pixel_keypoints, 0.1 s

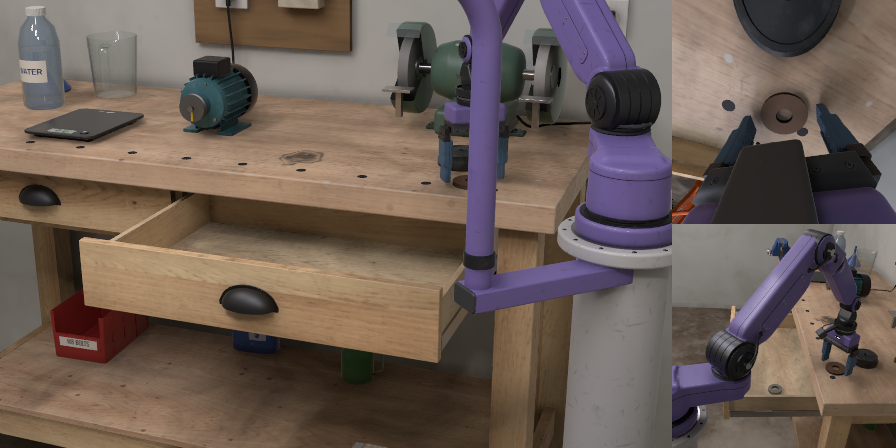R 239 -91 1876, 0 95 33, 97 -8 22, 88. Camera 1436, -1 -94 -33

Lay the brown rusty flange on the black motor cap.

R637328502605432502663425502
